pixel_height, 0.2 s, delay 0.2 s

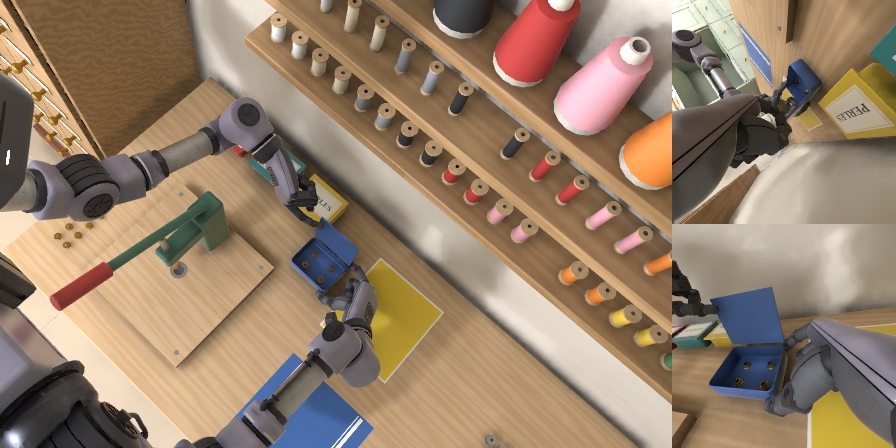R 116 1273 324, -51 67 54, 74 3 67, 47, tips 14 5 124, 24 89 126, 5 45 63, -12 43 56, -28 40 51. L 87 1153 473, 96 28 -6, 14 -26 95, 0, tips 33 -78 95, 26 -110 121, 5 -40 64, -11 -37 59, -27 -36 55. Camera 1288, 9 94 33, 100 -9 0

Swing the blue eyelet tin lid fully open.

R334281015500500500502t500498500i500501500m500500500r500500500l500500500 L312191148t500500500i500500500m500500500r500499500l500500500
